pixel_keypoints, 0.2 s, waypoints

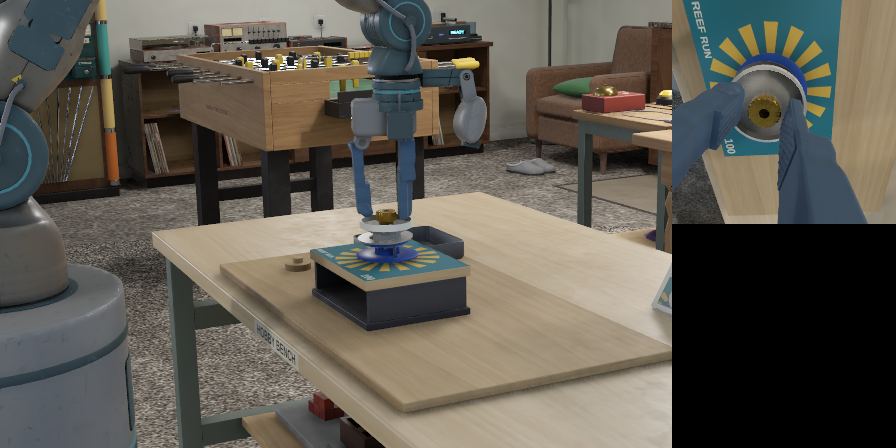R 84 -20 1501, 3 98 22, 100 -4 4, 35. Camera 460, -4 -97 -22

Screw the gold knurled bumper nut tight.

R557342505542479496574471514
